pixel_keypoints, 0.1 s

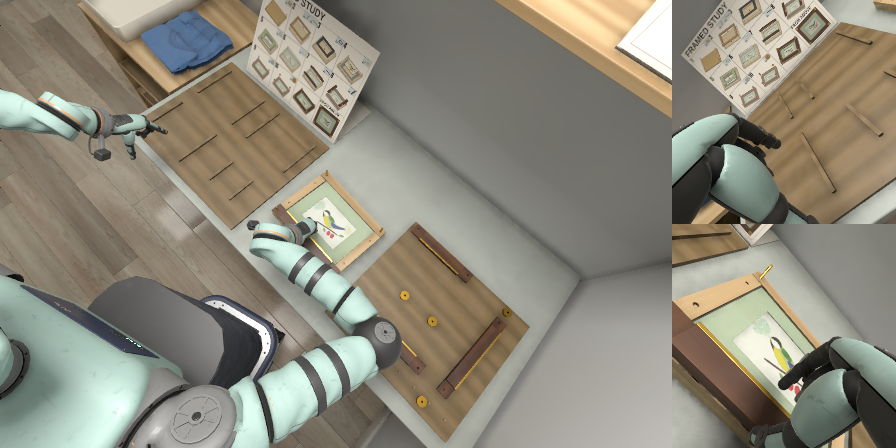R -84 33 855, -6 36 93, 74 -61 28, 26, tips 12 13 105, 12 66 106, 5 36 62. L -471 -203 796, -8 35 93, -62 71 -32, 60, tips 13 10 103, 13 -89 104, 5 -36 62. Base. Camera 871, 8 -35 -93

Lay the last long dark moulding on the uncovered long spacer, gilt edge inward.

R471489459466522466477508463t501500500i500500500m500500500 L287330500299395498327363501t501500500i500500500m500500500 B500500500
